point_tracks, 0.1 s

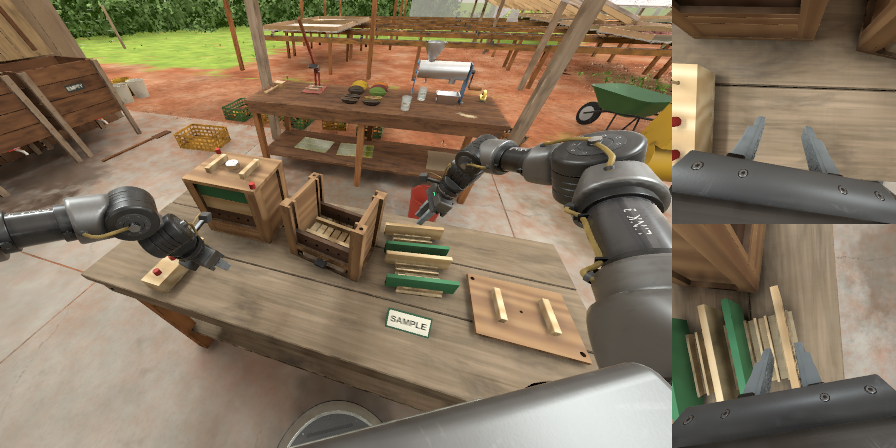R 299 -23 796, -37 61 70, 14 -71 70, 30. L -350 112 665, 5 42 91, 89 39 -23, 52. Base. Head -11 45. Camera 1479, 0 -70 -71
0: (442.7, 192.6, 0.713)
1: (419.9, 221.5, 0.779)
2: (418.2, 211.8, 0.814)
10: (191.5, 247.9, 0.557)
11: (226.6, 266.0, 0.657)
12: (208.0, 255.7, 0.674)
base: (0.000, 0.000, 0.000)
head: (-0.184, 0.788)

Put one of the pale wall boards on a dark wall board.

0: (441.4, 193.8, 0.718)
1: (418.8, 222.4, 0.784)
2: (417.1, 212.8, 0.819)
head: (-0.185, 0.788)
